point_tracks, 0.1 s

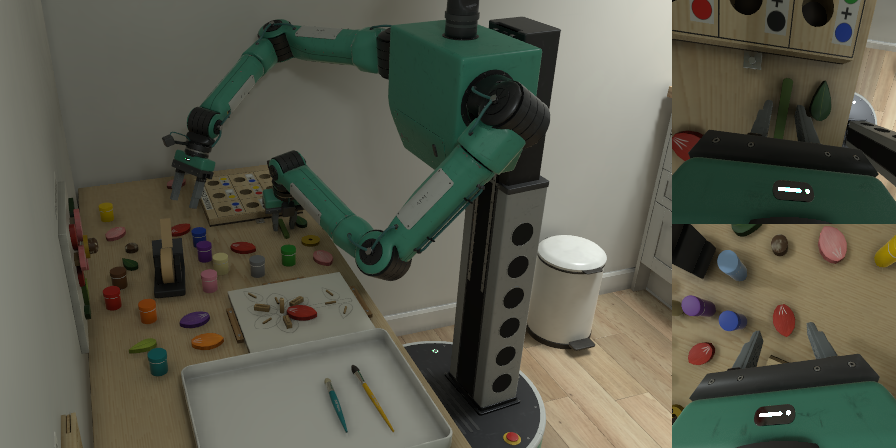R -398 -64 1922, -28 95 13, -77 -31 56, 66. L -139 2 1949, -10 68 73, 96 -12 24, 34. Base. Camera 936, 1 -88 -47
0: (195.0, 154.7, 1.906)
1: (194.0, 203.5, 1.898)
2: (172.8, 194.0, 1.946)
10: (284.8, 191.9, 1.862)
11: (292.4, 222.7, 1.956)
12: (272.7, 225.1, 1.943)
base: (0.000, 0.000, 0.000)

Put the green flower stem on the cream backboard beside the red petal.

0: (195.0, 154.7, 1.906)
1: (194.0, 203.5, 1.898)
2: (172.7, 194.1, 1.946)
10: (284.8, 192.4, 1.862)
11: (286.2, 223.8, 1.952)
12: (278.9, 224.7, 1.947)
